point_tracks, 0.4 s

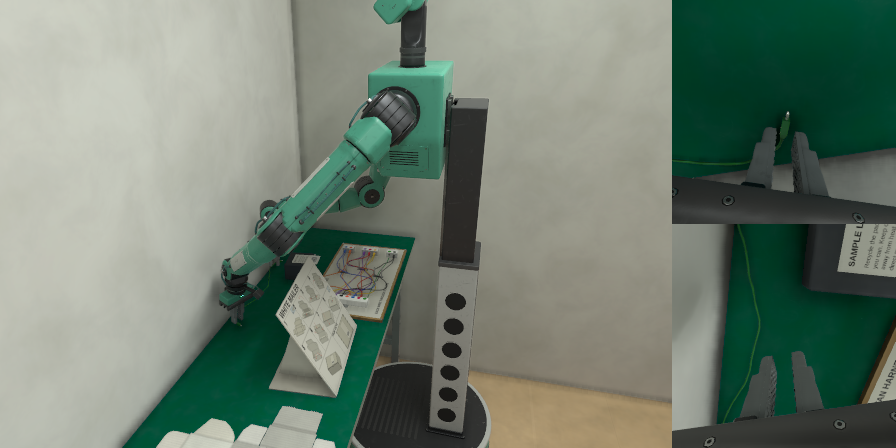R -234 145 1873, 3 91 41, 99 -7 8, 16. L -337 321 1690, -8 87 49, -63 33 -70, 16. Base. Camera 990, -3 -91 -41
0: (270.6, 232.8, 1.823)
1: (268.5, 261.7, 1.871)
2: (278.0, 261.0, 1.874)
10: (235.7, 288.6, 1.631)
11: (232.2, 319.3, 1.677)
12: (240.4, 314.4, 1.702)
base: (0.000, 0.000, 0.000)

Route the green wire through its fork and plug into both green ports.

10: (236.3, 293.4, 1.638)
11: (232.9, 323.8, 1.684)
12: (241.0, 318.9, 1.709)
